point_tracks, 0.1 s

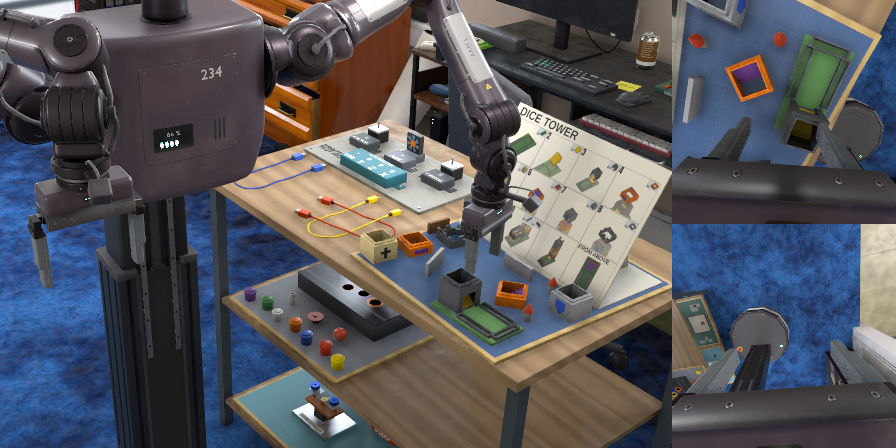R -312 52 1257, -2 88 48, -85 24 -48, 110. L 282 64 1882, -2 88 47, -63 36 -69, 78. Base. Camera 1861, 2 -88 -48
0: (82.3, 179.3, 1.200)
1: (139.5, 250.7, 1.288)
2: (41.7, 276.8, 1.226)
10: (487.7, 200.8, 1.825)
11: (468.2, 266.4, 1.848)
12: (495.3, 247.0, 1.915)
base: (0.000, 0.000, 0.000)

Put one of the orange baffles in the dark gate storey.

0: (83.2, 179.2, 1.200)
1: (140.3, 250.6, 1.288)
2: (42.6, 276.7, 1.227)
10: (506.9, 203.5, 1.839)
11: (492.7, 270.3, 1.857)
12: (508.0, 247.6, 1.935)
